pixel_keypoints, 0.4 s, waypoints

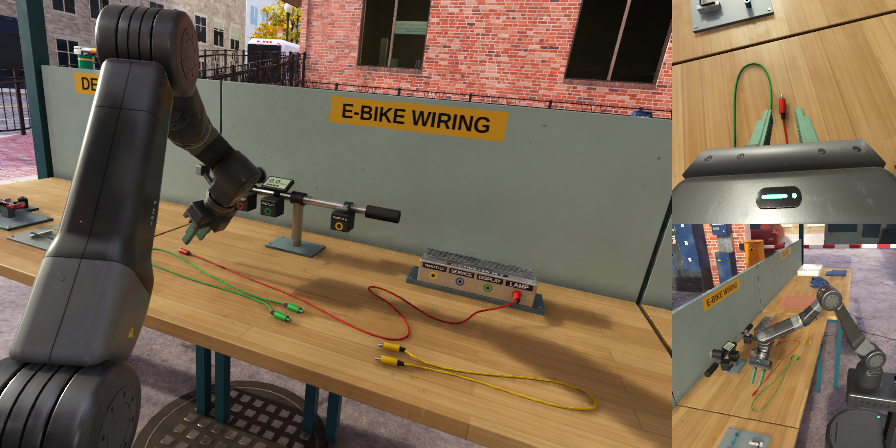R -343 30 1002, -60 60 52, 51 -21 83, 32. Base. Camera 1208, 9 -95 -30

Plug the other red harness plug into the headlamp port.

R374491514346538520360531510 B500500500
